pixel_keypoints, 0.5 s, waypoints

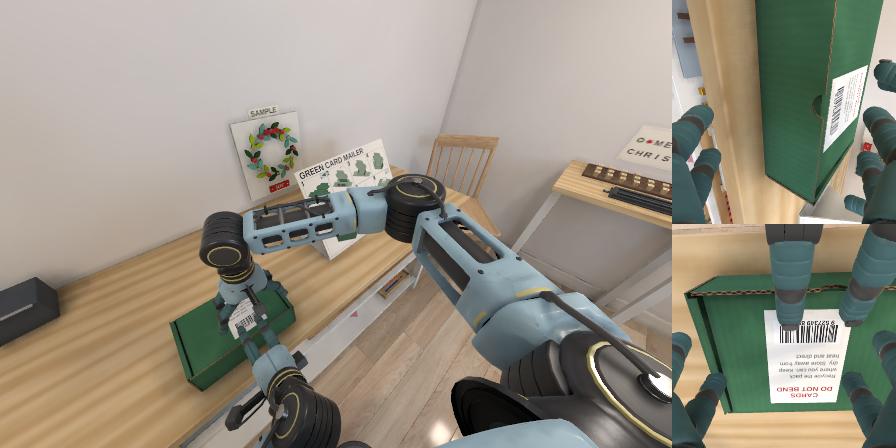R -190 180 503, -8 71 70, -76 41 -50, 112, tips 19 -72 127, 19 69 128, -19 54 133, -19 -54 132. L -152 268 474, -52 6 85, -39 -91 -17, 106, tips 19 64 131, 19 -58 132, -19 -58 132, -19 66 130. Base. Camera 1372, 0 -77 -64

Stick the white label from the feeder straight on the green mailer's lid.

R443514522469543525420586528t500505504i500497503m500512499r500488499 L428746387400657422430742407t500503500i500492499m500492499r500501501 B500500500
